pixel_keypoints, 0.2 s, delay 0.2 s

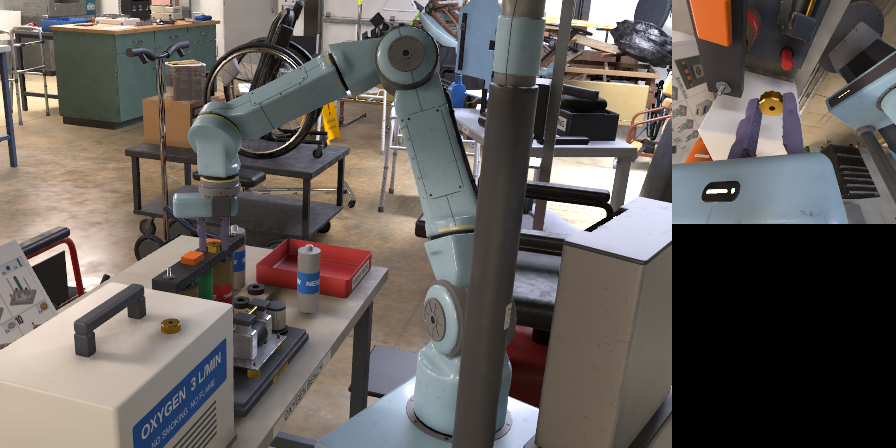R -198 32 1273, -3 95 32, 98 -3 19, 25. Base. Camera 735, 4 -95 -32

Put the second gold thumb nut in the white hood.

R375450423364558426389557425 B500500500
